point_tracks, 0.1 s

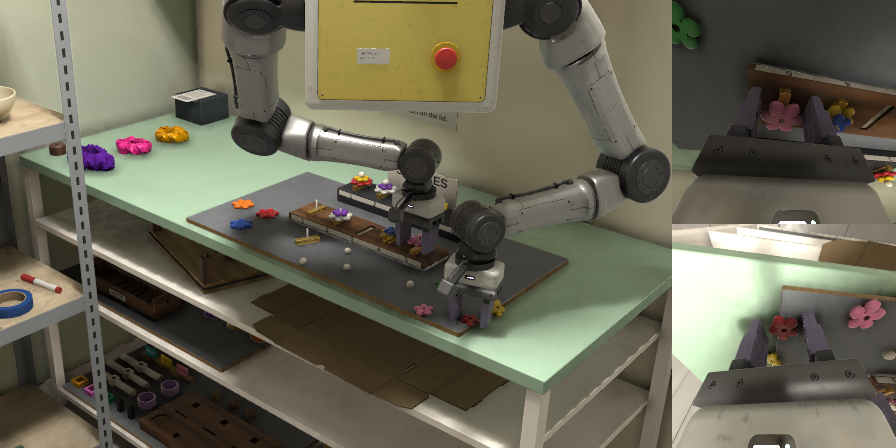R 241 161 1628, -1 91 41, -91 -18 38, 44. L 161 36 1837, -2 91 41, -76 -28 59, 52. Base. Camera 836, 1 -91 -41
0: (474.6, 252.8, 1.579)
1: (487.2, 317.1, 1.615)
2: (452.5, 309.4, 1.640)
10: (418.2, 185.4, 1.788)
11: (400.8, 235.6, 1.858)
12: (429.5, 245.9, 1.815)
base: (0.000, 0.000, 0.000)

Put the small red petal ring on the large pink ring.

0: (474.6, 253.6, 1.579)
1: (487.4, 317.8, 1.616)
2: (452.6, 310.1, 1.640)
10: (418.1, 186.3, 1.788)
11: (400.9, 236.5, 1.858)
12: (429.6, 246.8, 1.816)
